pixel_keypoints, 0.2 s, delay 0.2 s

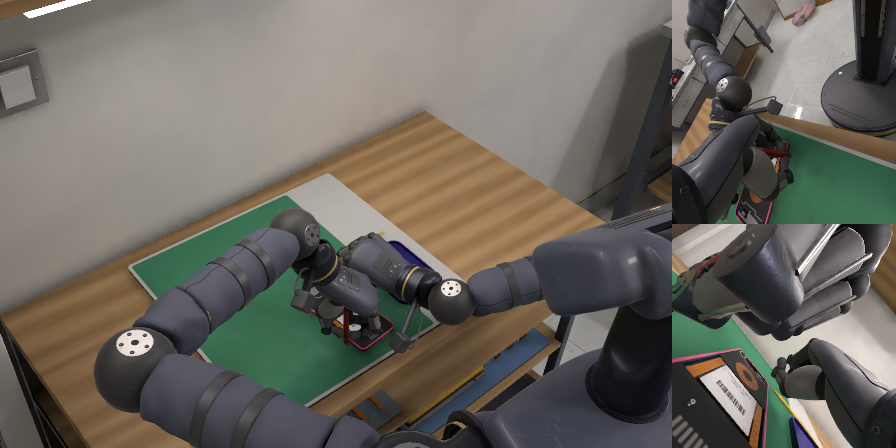R 3 75 1368, -53 9 85, -63 -70 -32, 0, tips 35 65 102, 21 42 64, 5 40 64, -10 38 59, -22 38 55. L 15 177 1248, -15 73 67, -99 -11 -11, 0, tips 17 -36 106, 19 -57 107, 6 -43 67, -10 -41 61, -22 -40 55. Base. Camera 1796, 2 -75 -66

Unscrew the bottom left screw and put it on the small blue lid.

R540559500t499500500i500500501m500500500r500500500l500500500 L521592500502671499515672499t501497499i500502499m500500500r500500500l500500500
